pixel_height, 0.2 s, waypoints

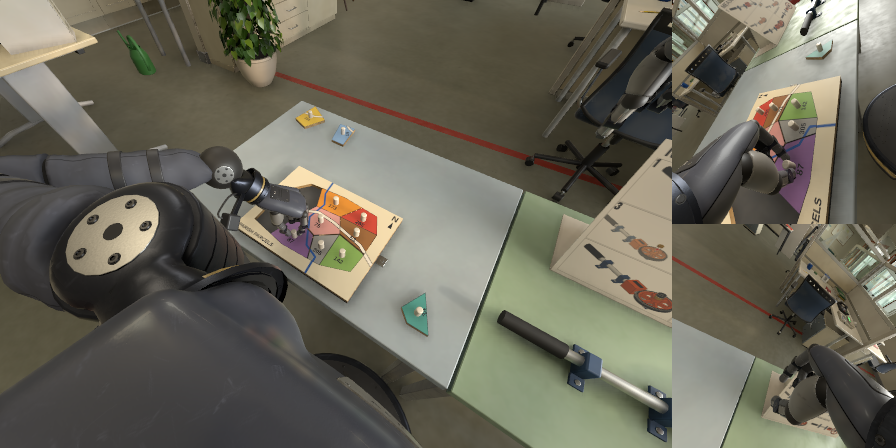R 389 225 332, 0 100 0, 71 0 70, 12, tips 15 28 124, 16 66 126, 6 43 74, -10 40 66, -21 39 60. L -98 519 340, -1 100 -1, -99 -1 -12, 3, tips 15 -33 125, 16 -59 126, 6 -44 67, -10 -41 59, -22 -40 54. Base. Head 45 55. Camera 556, 0 82 57, 100 0 0

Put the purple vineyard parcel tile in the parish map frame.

R610121331500500500501t500500501i500500500m500500500r500500500l500500500 L293230039500500500503t501503500i500498500m500500500r500500500l501500501
